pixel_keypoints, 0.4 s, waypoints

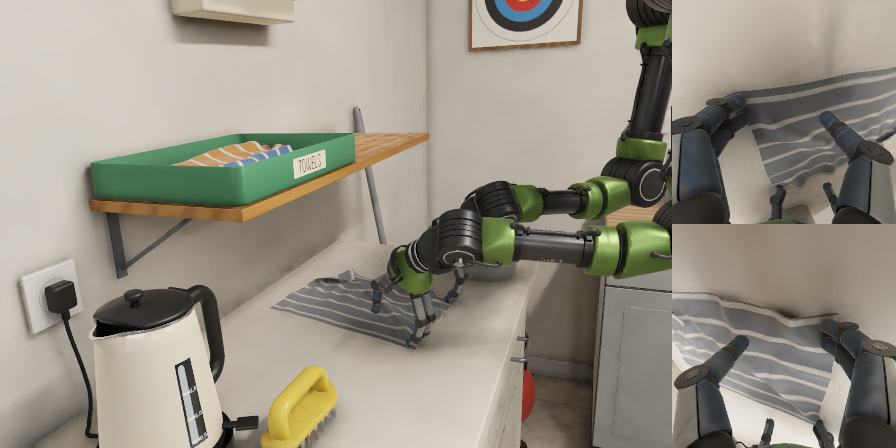R 206 131 1189, -24 88 41, 84 40 -37, 80, tips 0 -49 145, 12 47 147, -12 49 146. L 111 182 1021, -18 86 48, -66 -47 59, 80, tips 0 49 146, 12 -49 146, -12 -47 147. Base. Camera 482, -5 -96 -26

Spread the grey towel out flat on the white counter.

R621520492581576493626607491t500500500i500503500m500501501 L590570486553625489596674485t500500500i500498501m500497500 B500500500
